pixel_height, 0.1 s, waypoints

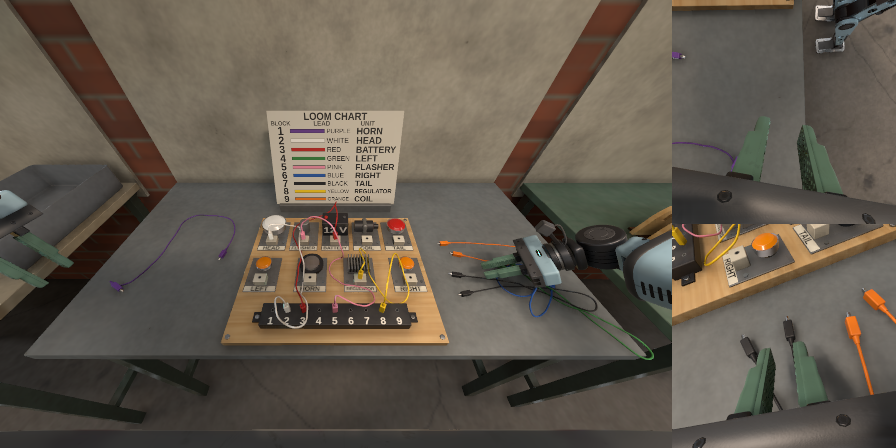R 393 490 329, -78 62 14, 18 0 98, 19. L -469 311 207, 29 96 -6, -26 1 -97, 28. Base. Head 0 45. Camera 545, 0 70 71, 100 0 0

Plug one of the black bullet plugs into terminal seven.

R467270036500500499500 L049269234500500501500 B500500500 E500497
